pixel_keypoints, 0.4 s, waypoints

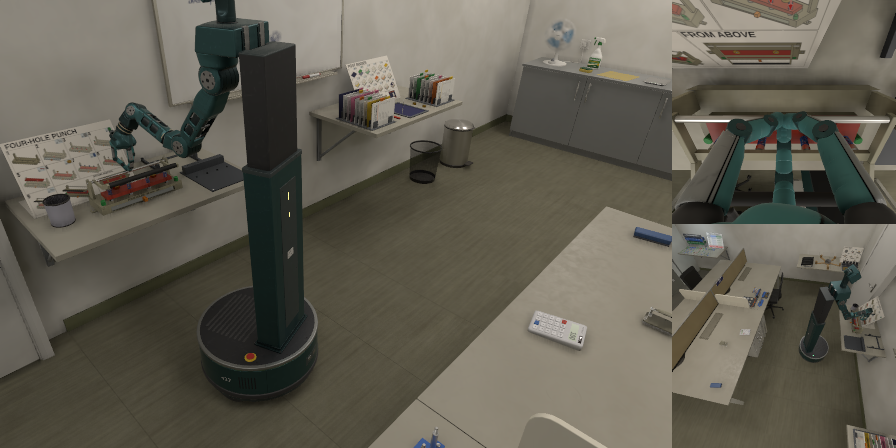R -864 -239 1973, -4 85 53, 96 -11 26, 0, tips 0 -7 153, 4 2 151, -8 4 154. Base. Camera 950, 2 -86 -52

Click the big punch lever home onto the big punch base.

R287374500287416498299414501t500520488i476486483m526485480 B500500500
